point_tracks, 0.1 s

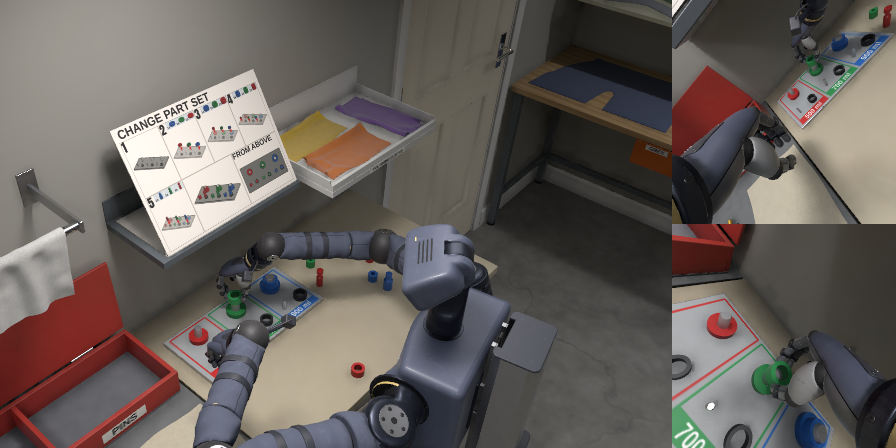R -277 193 1932, -4 79 62, -94 -25 25, 32, tips 15 22 124, 24 69 126, 5 69 125, -10 43 56, -22 42 51. L -225 320 1593, -4 79 62, 58 52 -63, 21, tips 16 -29 124, 21 -65 125, 4 -64 125, -13 -65 122, -27 -67 109. Base. Camera 1431, 4 -79 -62
0: (231.6, 260.7, 1.858)
1: (242.2, 296.4, 1.925)
2: (225.2, 291.3, 1.938)
3: (0.015, 0.022, 0.124)
4: (0.024, 0.069, 0.126)
5: (0.005, 0.069, 0.125)
6: (-0.010, 0.043, 0.056)
7: (-0.022, 0.042, 0.051)
10: (232.6, 327.9, 1.519)
11: (239.6, 370.8, 1.580)
12: (230.7, 359.1, 1.605)
13: (0.016, -0.029, 0.124)
14: (0.021, -0.065, 0.125)
15: (0.004, -0.064, 0.125)
16: (-0.013, -0.065, 0.122)
17: (-0.027, -0.067, 0.109)
base: (0.000, 0.000, 0.000)

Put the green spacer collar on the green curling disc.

0: (231.8, 261.8, 1.859)
1: (240.0, 296.7, 1.929)
2: (227.8, 293.0, 1.938)
3: (0.017, 0.047, 0.117)
4: (0.022, 0.056, 0.122)
5: (0.005, 0.057, 0.121)
7: (-0.021, 0.042, 0.051)
13: (0.015, -0.029, 0.124)
15: (0.004, -0.065, 0.125)
17: (-0.028, -0.068, 0.109)
